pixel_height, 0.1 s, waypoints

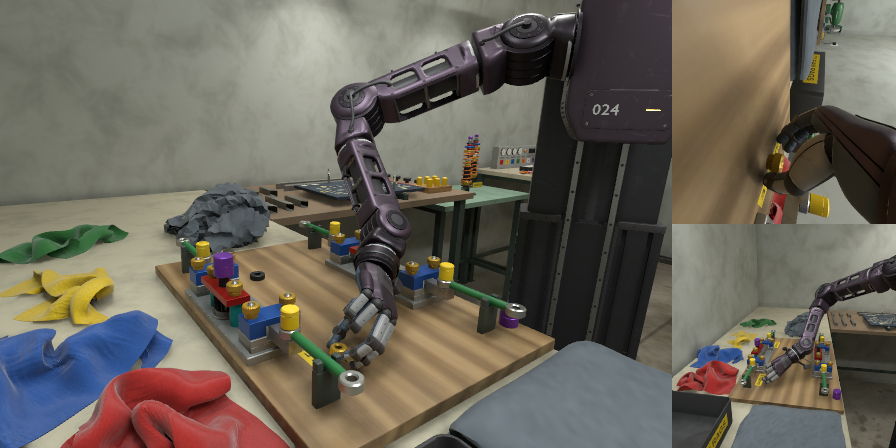R 18 286 475, -66 64 -41, 45 -10 -89, 35, tips 12 16 105, 20 65 105, 5 62 105, -8 34 53, -18 33 48. Base. Camera 319, 1 25 97, 100 -3 0

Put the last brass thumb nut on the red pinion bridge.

R344333055501499500499t500500500i500498500m500500500r500500501l501500501 B500500500
